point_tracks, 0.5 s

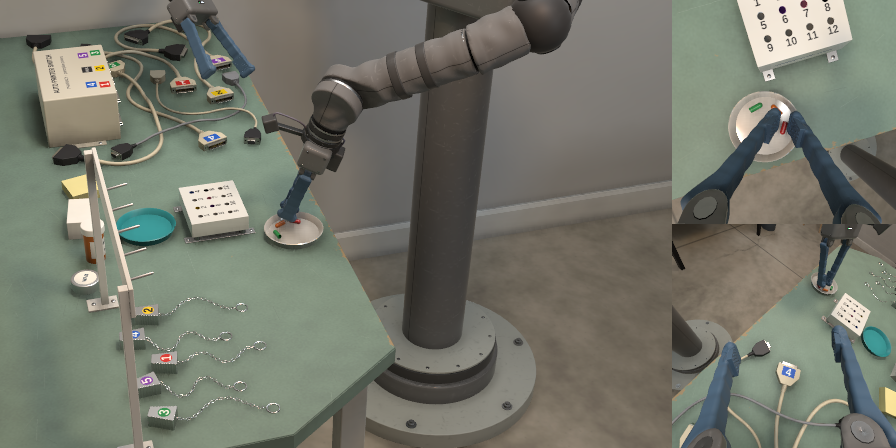R -208 -296 2152, 50 86 -12, -45 13 -88, 124. L -82 -26 1965, -37 74 57, 14 -56 82, 11. Camera 1128, 3 -82 -57
0: (196.5, 17.0, 2.167)
1: (246.2, 68.7, 2.215)
2: (205.8, 69.7, 2.089)
10: (312.8, 155.1, 1.897)
11: (290.0, 203.1, 1.978)
12: (286.9, 212.8, 1.952)

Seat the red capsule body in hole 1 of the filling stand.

10: (314.3, 160.4, 1.903)
11: (291.5, 208.2, 1.983)
12: (288.4, 217.8, 1.958)
